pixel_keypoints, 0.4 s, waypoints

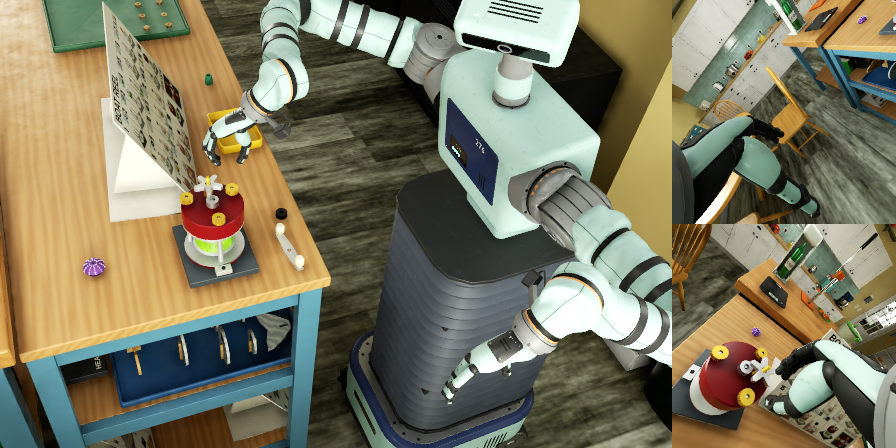R -201 -121 1419, -9 68 73, -99 -2 -10, 28, tips 11 19 104, 19 59 105, 6 61 105. L 206 229 1099, -8 68 73, 92 -24 32, 81, tips 13 10 103, 18 -89 104, 3 -90 105. Base. Camera 1188, 8 -68 -73

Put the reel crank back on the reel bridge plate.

R435354536448424537421429532t500500500i501501500m499500500 L659664500 B500500500
